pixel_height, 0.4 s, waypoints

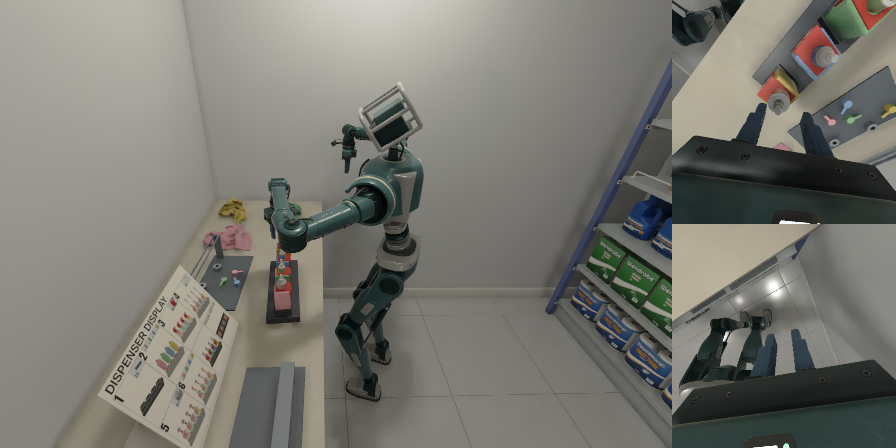R 81 602 1628, -1 100 0, 21 0 98, 22. L -203 686 1096, -2 100 0, -79 -1 -62, 48. Base. Camera 883, 2 50 87, 100 -4 0

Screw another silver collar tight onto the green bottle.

R346169281 L264224253504428509504 B500500500
